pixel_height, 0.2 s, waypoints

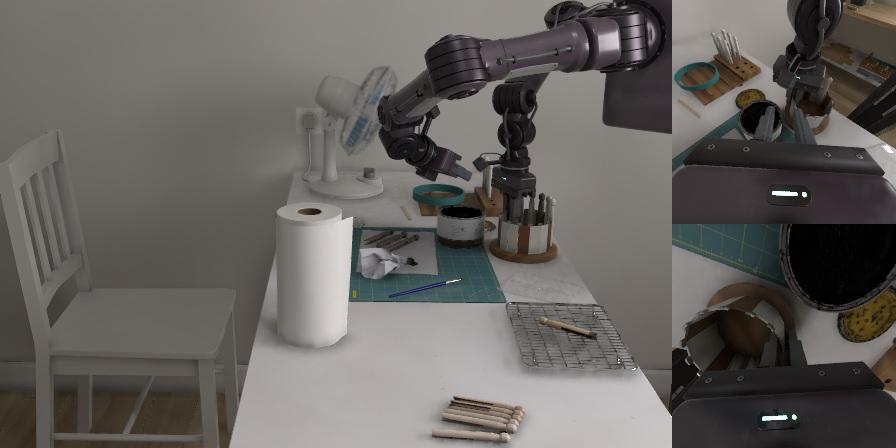R 403 632 1989, 0 100 1, -39 0 92, 13. L 273 501 1926, 69 48 54, 61 0 -79, 26. Base. Camera 687, 0 31 95, 100 0 0

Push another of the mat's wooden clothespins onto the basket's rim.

R510222054500500501515 L459172186 B500500500
